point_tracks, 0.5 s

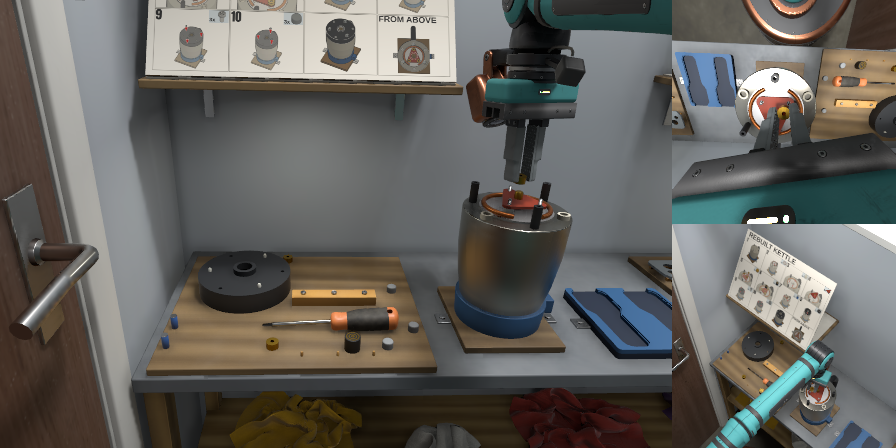R 251 -71 657, -2 95 32, -95 8 -30, 16. Base. Camera 451, 3 -91 -41
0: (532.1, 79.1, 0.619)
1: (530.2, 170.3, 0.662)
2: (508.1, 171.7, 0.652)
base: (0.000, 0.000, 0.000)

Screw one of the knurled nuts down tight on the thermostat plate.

0: (515.7, 86.0, 0.687)
1: (518.8, 169.0, 0.722)
2: (503.5, 170.7, 0.712)
